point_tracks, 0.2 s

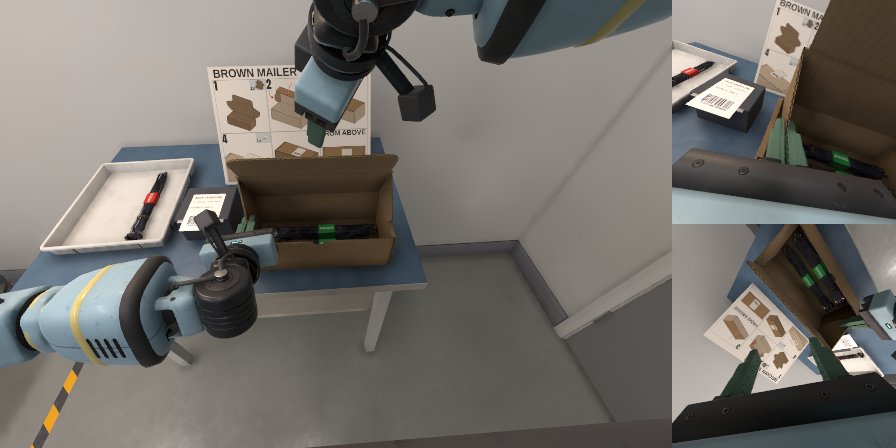R -9 -147 374, -14 11 98, -45 88 -16, 68. L -168 -2 540, -13 -49 86, 99 -16 6, 2. Base. Camera 527, 0 -66 -75
0: (343.8, 49.3, 0.256)
1: (343.4, 87.8, 0.381)
2: (313.5, 140.8, 0.367)
10: (238.3, 258.9, 0.436)
11: (254.4, 221.1, 0.541)
12: (243.0, 222.9, 0.539)
base: (0.000, 0.000, 0.000)

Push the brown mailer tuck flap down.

0: (315.3, 38.7, 0.273)
1: (321.0, 82.1, 0.399)
2: (300.7, 135.3, 0.382)
10: (238.7, 258.8, 0.437)
11: (254.1, 221.3, 0.541)
12: (243.7, 223.0, 0.540)
